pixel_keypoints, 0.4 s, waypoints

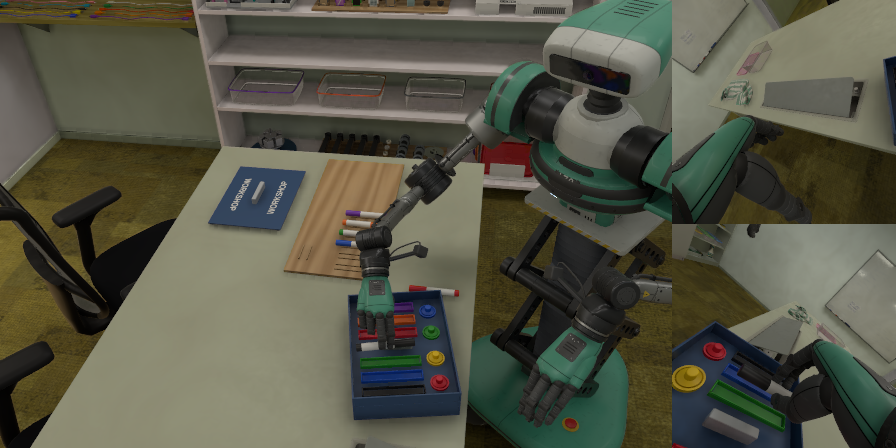R 106 250 1389, 6 94 33, -4 33 -94, 10, tips 15 33 125, 24 58 126, 6 59 125, -10 43 56, -22 41 51. L 365 290 1118, 5 78 63, 79 -42 46, 96, tips 15 12 123, 21 -106 124, 4 -106 125, -13 -107 122, -28 -104 102. Base. Camera 1196, -6 -77 -63

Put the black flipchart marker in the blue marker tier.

R553640471555717463556724469t503516495i498491497m500496498r500500500l500500500 L720680500730723500687776500 B500500500
